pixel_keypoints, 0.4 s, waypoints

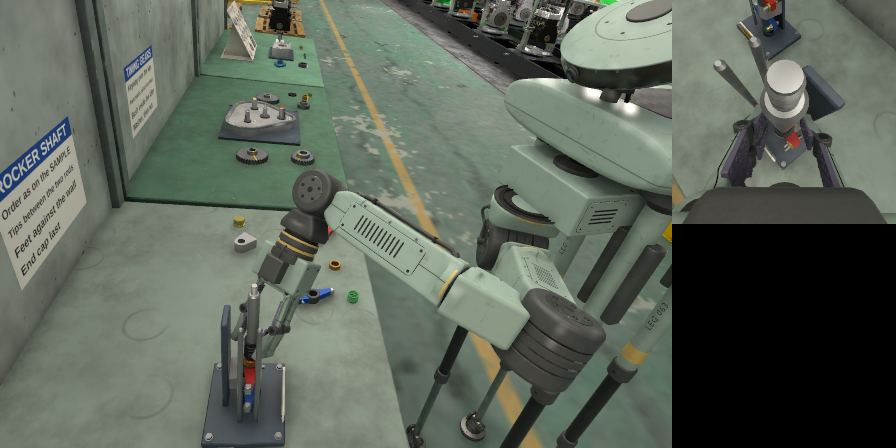R -128 177 672, -43 90 3, -82 -41 41, 42. Base. Camera 689, 13 -83 -55

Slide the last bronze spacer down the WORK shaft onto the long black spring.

R453555499436674497405642500
